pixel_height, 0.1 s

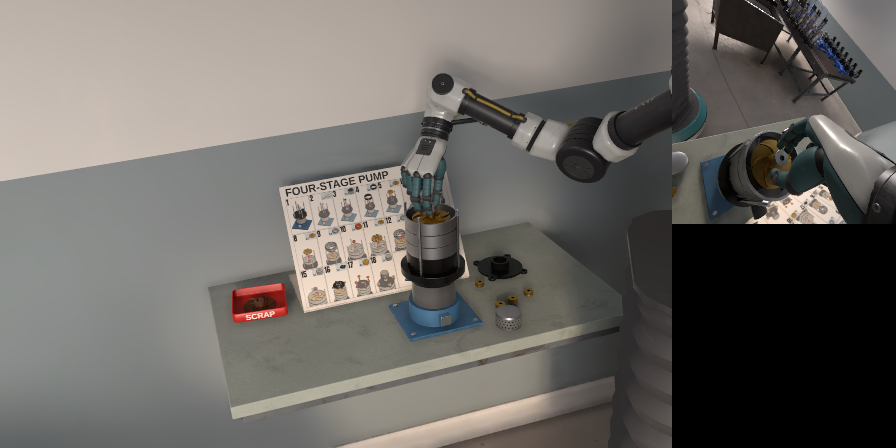R 145 601 1339, 0 100 0, -56 0 -83, 31, tips 15 24 124, 23 69 126, 6 69 125, -10 40 66, -21 39 59. Base. Camera 880, -4 43 90, 100 9 0

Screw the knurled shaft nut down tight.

R429203280500484500500t500500500i500500500m500500500r500500500l500500500 B500500500
